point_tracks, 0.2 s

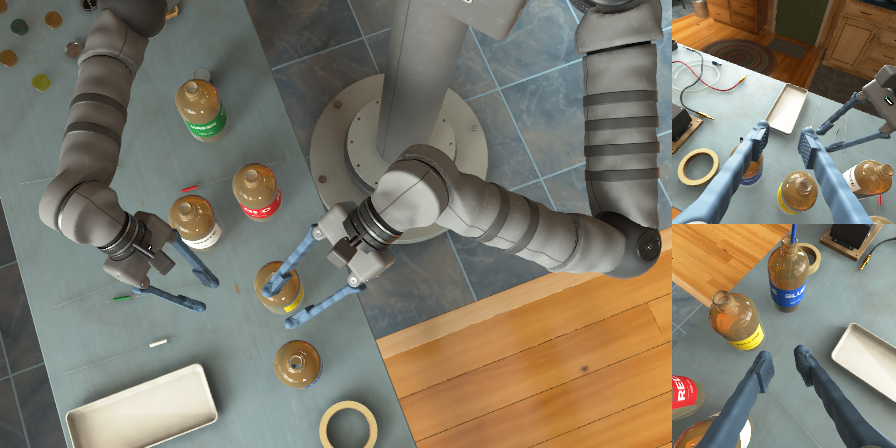R -211 106 1084, 51 52 69, -43 85 -32, 26. L -67 106 939, -67 61 41, -59 -78 19, 36. Camera 1238, -1 -24 -97
0: (146.6, 253.6, 1.001)
1: (207.1, 278.1, 1.091)
2: (192.6, 303.9, 1.076)
10: (345.5, 248.7, 0.890)
11: (273.3, 285.1, 0.945)
12: (297.3, 318.3, 0.934)

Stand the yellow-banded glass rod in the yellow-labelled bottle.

0: (120.7, 230.1, 1.014)
1: (177.9, 252.2, 1.113)
2: (165.4, 277.9, 1.098)
10: (346.4, 232.8, 0.867)
11: (272.2, 269.3, 0.924)
12: (295.9, 303.7, 0.913)
